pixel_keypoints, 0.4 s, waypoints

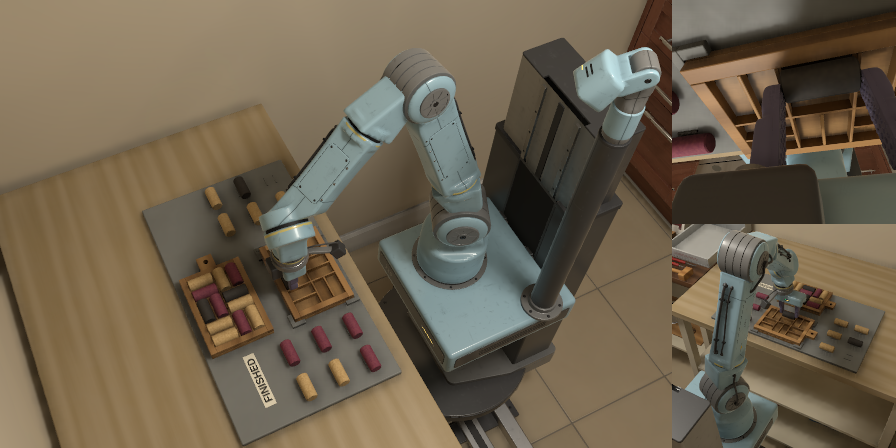R -85 111 1561, 0 56 83, -44 -75 50, 47. Camera 1408, 0 -56 -83

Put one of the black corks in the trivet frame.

R452537503461604504449569501
